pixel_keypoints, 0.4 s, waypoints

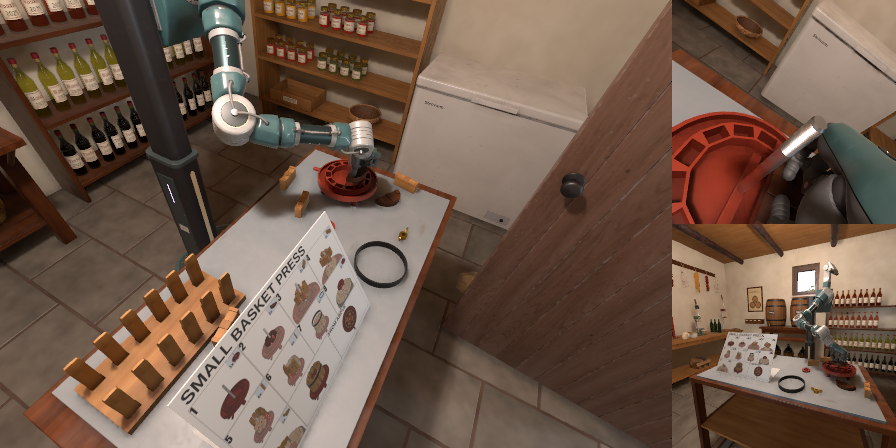R 72 -177 1068, -15 64 75, 47 -63 62, 8, tips 17 31 107, 18 62 108, 7 45 63, -10 43 56, -22 41 51. Base. Camera 1549, 8 -69 -72

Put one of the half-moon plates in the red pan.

R528378505518424509521420503t500507496i502490495m500499501r500500500l501500501 B500500500
